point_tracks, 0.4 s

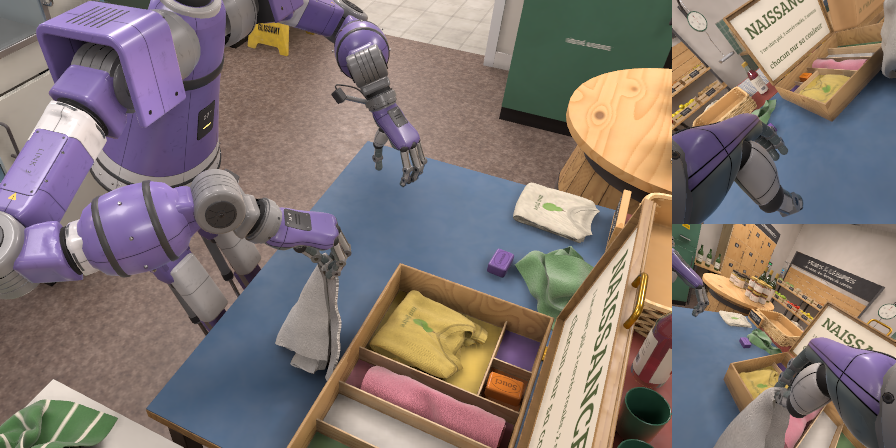R -17 58 951, 22 64 74, 97 -23 -9, 0, tips 16 44 122, 22 58 126, 4 56 125, -13 51 122. L 118 -108 1255, -4 77 64, -71 -47 52, 57, tips 15 -11 125, 21 -82 125, 4 -83 126, -12 -83 122. Base. Camera 1699, 0 -75 -66
0: (304.7, 210.2, 0.863)
1: (318.3, 261.3, 0.952)
2: (330.5, 258.4, 0.950)
3: (0.016, 0.044, 0.122)
4: (0.022, 0.058, 0.126)
5: (0.004, 0.056, 0.125)
6: (-0.013, 0.051, 0.122)
10: (397.5, 120.9, 1.178)
11: (377.6, 163.5, 1.275)
12: (405.4, 179.2, 1.235)
13: (0.015, -0.011, 0.125)
14: (0.021, -0.082, 0.125)
15: (0.004, -0.083, 0.126)
16: (-0.012, -0.083, 0.122)
base: (0.000, 0.000, 0.000)

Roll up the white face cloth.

0: (304.6, 209.8, 0.863)
1: (318.3, 260.9, 0.952)
2: (330.5, 258.1, 0.950)
3: (0.021, 0.079, 0.100)
4: (0.019, 0.031, 0.113)
5: (0.005, 0.044, 0.119)
10: (397.5, 120.7, 1.178)
11: (377.5, 163.3, 1.275)
12: (405.5, 179.1, 1.235)
13: (0.015, -0.010, 0.125)
base: (-0.018, 0.064, 0.000)
